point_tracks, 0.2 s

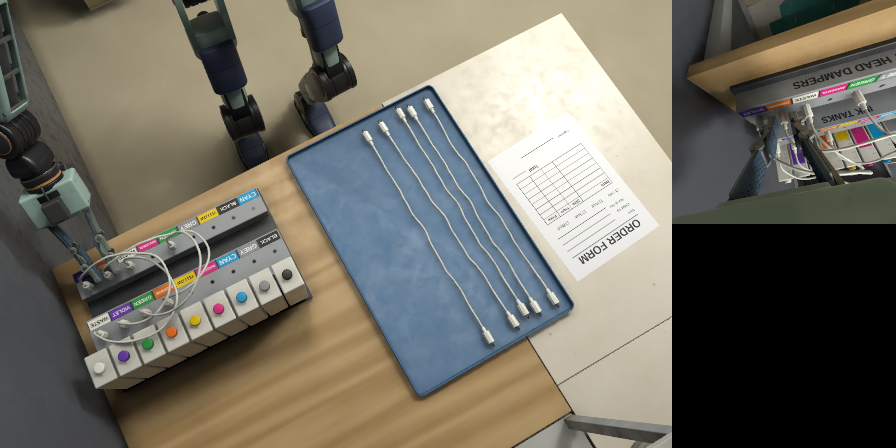R -428 78 1101, 33 80 50, 89 -44 12, 21. Base. Camera 1160, 0 -26 -96
0: (65.3, 212.6, 1.041)
1: (90.9, 270.5, 1.099)
2: (112.0, 260.5, 1.104)
base: (0.000, 0.000, 0.000)

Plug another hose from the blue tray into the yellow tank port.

0: (62.2, 208.7, 1.035)
1: (88.0, 267.1, 1.093)
2: (109.3, 257.0, 1.098)
